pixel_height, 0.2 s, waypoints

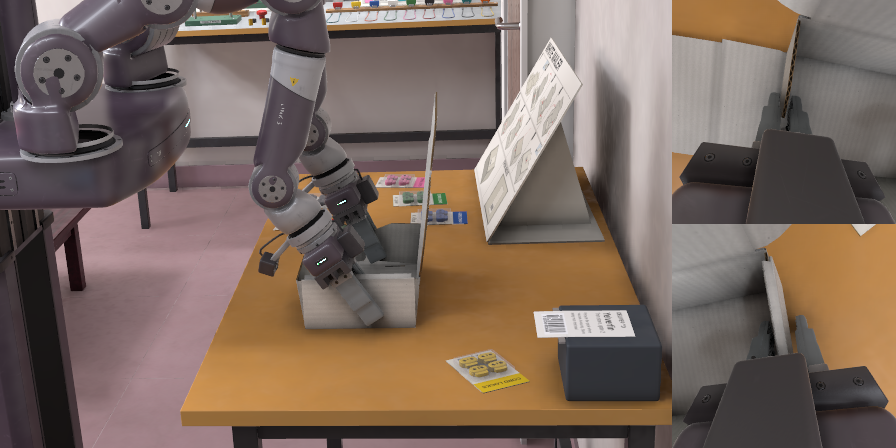R 16 622 1431, 55 83 -5, -10 0 -100, 29. L 30 622 1656, 42 91 -4, -9 0 -100, 13. Base. Camera 652, -2 33 94, 100 5 0

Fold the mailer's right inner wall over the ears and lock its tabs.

R371314021490500498499 L375250029500501501500 B500500500
